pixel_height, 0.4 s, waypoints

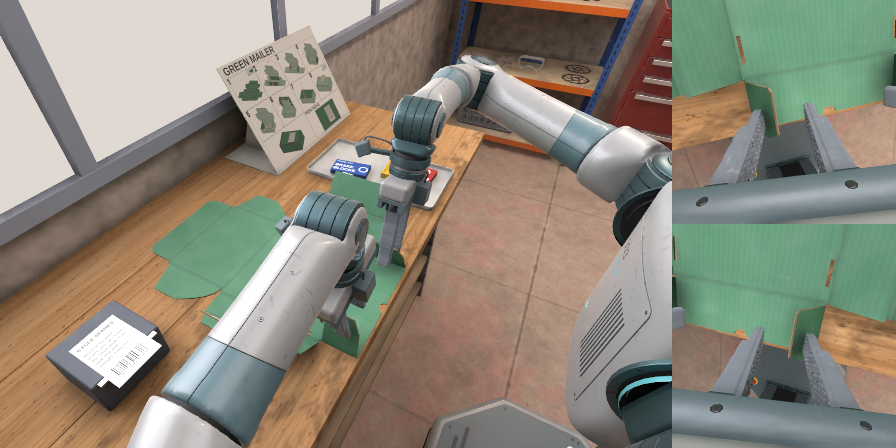R 101 543 527, -12 97 -21, 46 25 86, 46. L 22 544 382, 11 97 22, 46 -25 85, 46. Base. Camera 606, 0 66 75, 100 0 0

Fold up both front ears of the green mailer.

R381274026488500506499 L356316026512500494499 B500500500
